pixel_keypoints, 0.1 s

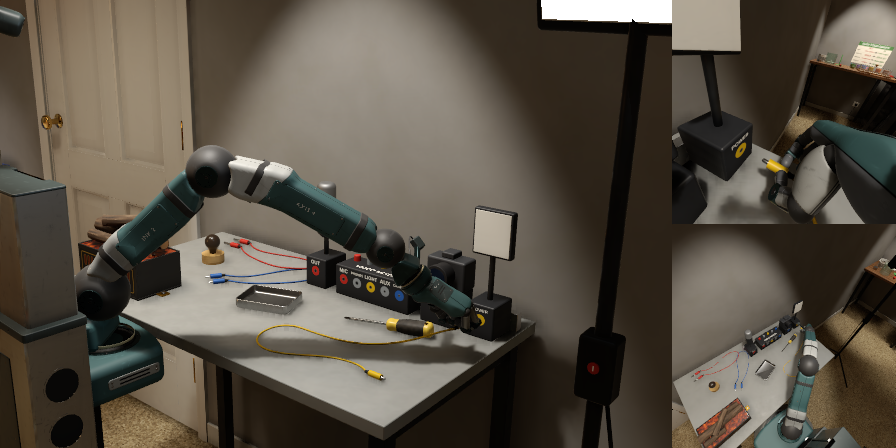R 248 210 1502, 27 72 63, 79 21 -58, 1, tips 18 35 106, 19 55 108, 7 45 63. Camera 669, 1 -96 -28

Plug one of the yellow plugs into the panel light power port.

R619599509625657508632660510t501509496i502491494m500500500
